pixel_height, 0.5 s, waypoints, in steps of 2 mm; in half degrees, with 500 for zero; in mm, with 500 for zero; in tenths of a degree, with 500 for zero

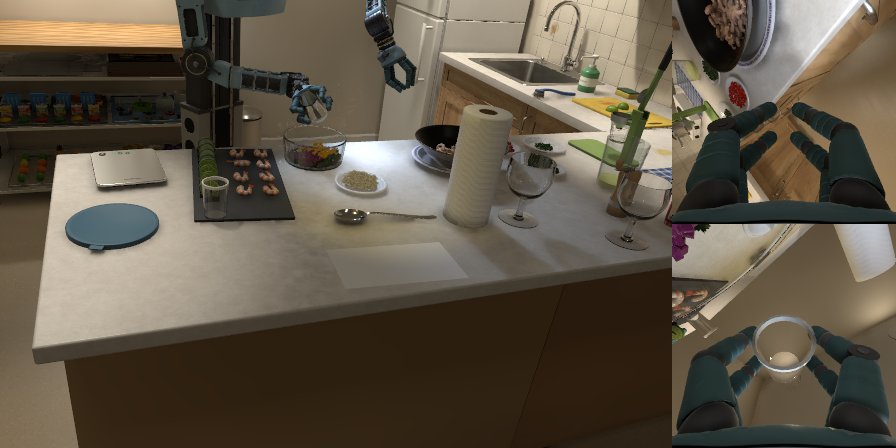R -15 493 1580, 27 0 -96, 78 -58 22, 49, tips 19 -32 131, 19 33 131, -19 32 131, -19 -32 131. L 280 497 1944, 52 81 -27, -70 58 40, 15, tips 19 16 131, 19 -15 131, -19 -16 131, -19 15 131. Base. Camera 1570, 4 47 88, 100 -9 0

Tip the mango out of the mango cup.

R311109538536500480486t500509499i500487498m500488498r500512498 L404084536500502500501t500500500i500500500m500500500r500500500 B500500500
